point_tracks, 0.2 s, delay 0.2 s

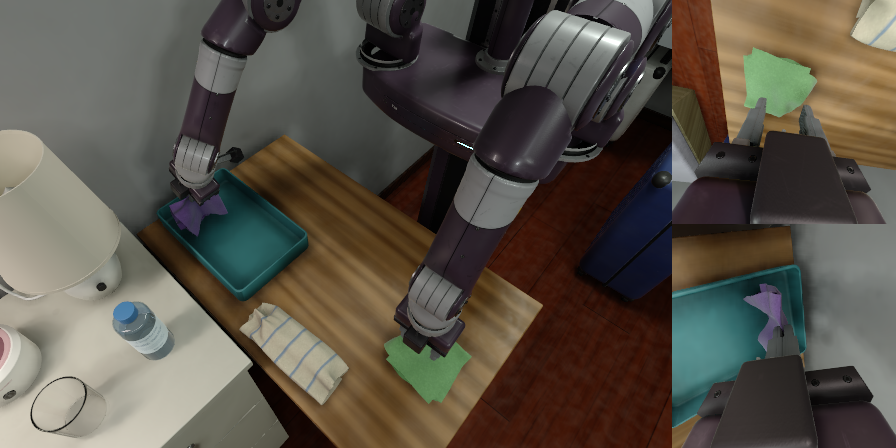R -315 -67 891, -35 24 91, -65 -76 -4, 3. L 149 202 699, 8 54 84, -76 -51 40, 49. Base. Camera 790, -2 -60 -80
0: (194.0, 173.2, 0.782)
1: (195.9, 196.5, 0.892)
2: (188.9, 188.5, 0.891)
10: (429.2, 315.6, 0.598)
11: (404.6, 327.1, 0.713)
12: (438.3, 352.1, 0.685)
base: (0.000, 0.000, 0.000)

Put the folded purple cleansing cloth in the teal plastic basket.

0: (206.1, 186.5, 0.786)
1: (204.6, 206.6, 0.895)
2: (197.6, 198.3, 0.893)
10: (429.3, 315.5, 0.598)
11: (404.7, 327.0, 0.713)
12: (438.3, 352.0, 0.685)
